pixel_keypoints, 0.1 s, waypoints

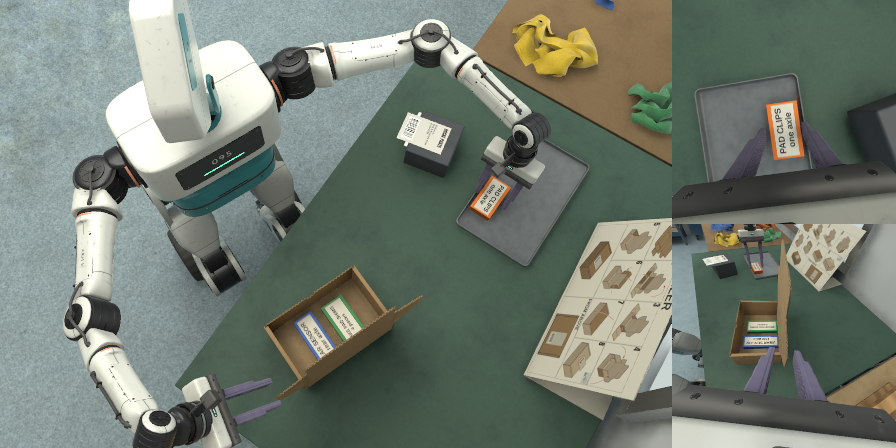R -129 327 1285, 63 -5 77, 42 86 -28, 34. L 381 -70 1627, -11 48 87, -81 -55 20, 64. Base. Camera 2346, -1 -33 -94

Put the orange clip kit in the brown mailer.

R384778500427733500438773500 L671415500641443499669469501
